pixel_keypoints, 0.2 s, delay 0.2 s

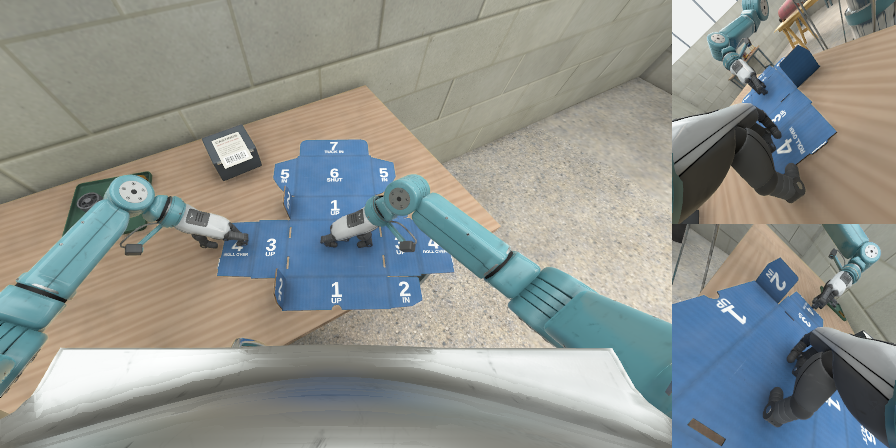R 27 55 656, -1 50 87, -100 1 -1, 29, tips 16 16 107, 16 78 108, 6 43 74. L -258 53 643, 9 50 86, -100 7 7, 29, tips 16 -16 107, 16 -77 107, 6 -43 74. Base. Head 0 60. Camera 595, 0 -50 -87

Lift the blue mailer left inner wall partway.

R512501518522536514499537514t500500501i499502502m500499500 L370497518384534516406532515t500500500i500500500m500500499 B500500500 E499500
